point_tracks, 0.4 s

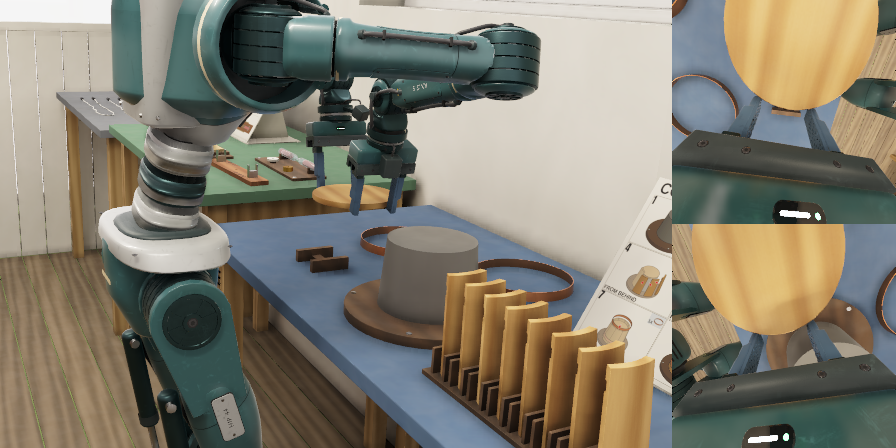R 66 -31 1423, -14 87 47, 92 -6 38, 61. L 4 -80 1571, 4 100 9, -93 7 -36, 61. Base. Camera 1330, 4 -96 -28
0: (383.7, 143.4, 1.366)
1: (351.4, 206.5, 1.407)
2: (392.9, 204.2, 1.438)
10: (334.8, 121.0, 1.561)
11: (317.8, 183.5, 1.557)
12: (356.2, 181.5, 1.586)
base: (0.000, 0.000, 0.000)

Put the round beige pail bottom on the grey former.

0: (413.9, 154.7, 1.287)
1: (378.1, 219.1, 1.335)
2: (422.3, 217.8, 1.360)
10: (368.6, 130.7, 1.474)
11: (351.2, 196.9, 1.466)
12: (392.1, 194.7, 1.490)
